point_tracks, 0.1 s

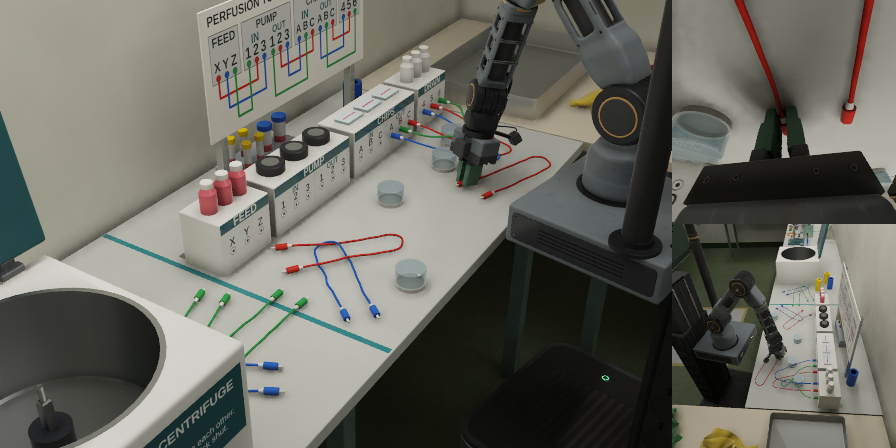R 290 -101 1843, -15 89 43, 55 43 -72, 10. Base. Camera 903, -2 -85 -53
0: (478.4, 125.9, 1.792)
1: (462.0, 174.5, 1.854)
2: (471.1, 179.9, 1.832)
base: (0.000, 0.000, 0.000)

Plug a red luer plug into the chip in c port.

0: (477.7, 116.6, 1.783)
1: (462.6, 166.6, 1.841)
2: (468.7, 170.1, 1.827)
base: (0.000, 0.000, 0.001)
